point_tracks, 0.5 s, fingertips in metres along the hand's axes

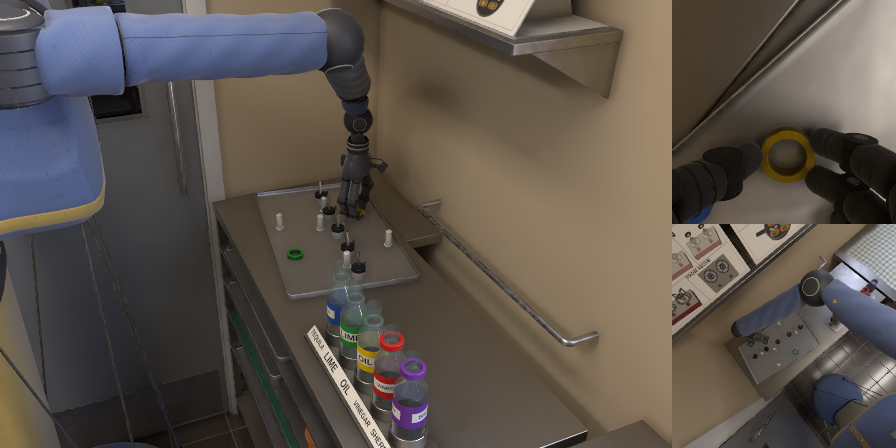R 61 -44 1855, 1 87 50, -50 44 -75, 32, tips 0 -27 176, 15 28 178, -15 27 178. Base. Camera 919, 0 -86 -50
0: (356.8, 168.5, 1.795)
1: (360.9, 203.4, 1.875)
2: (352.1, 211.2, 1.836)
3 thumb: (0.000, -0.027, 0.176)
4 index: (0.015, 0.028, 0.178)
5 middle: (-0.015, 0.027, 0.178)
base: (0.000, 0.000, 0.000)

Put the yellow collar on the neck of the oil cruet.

0: (357.2, 158.1, 1.756)
1: (360.0, 195.3, 1.830)
2: (353.5, 200.8, 1.802)
3 thumb: (0.000, -0.018, 0.174)
4 index: (0.015, 0.019, 0.176)
5 middle: (-0.015, 0.019, 0.176)
